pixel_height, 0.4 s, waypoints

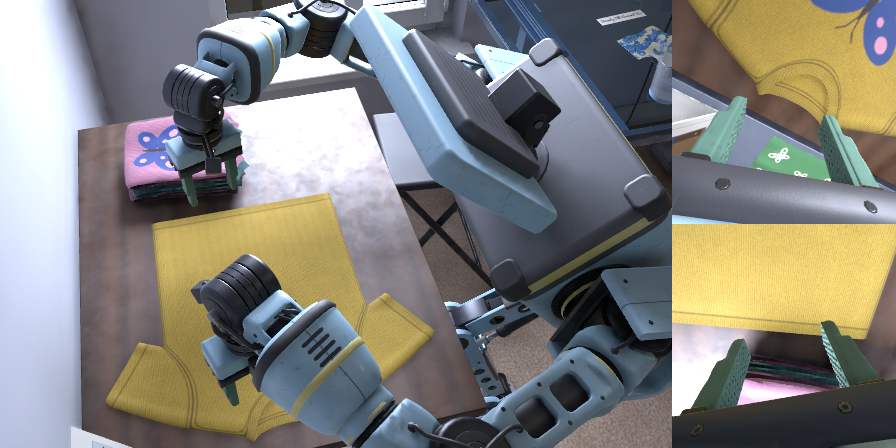R -208 884 834, 0 100 -1, -84 0 -54, 64. L -105 876 466, 0 100 0, 84 0 54, 64. Base. Camera 985, 0 76 65, 100 0 0

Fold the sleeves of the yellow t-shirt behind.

R189195070500537500493 L219397066500537500492 B500500500
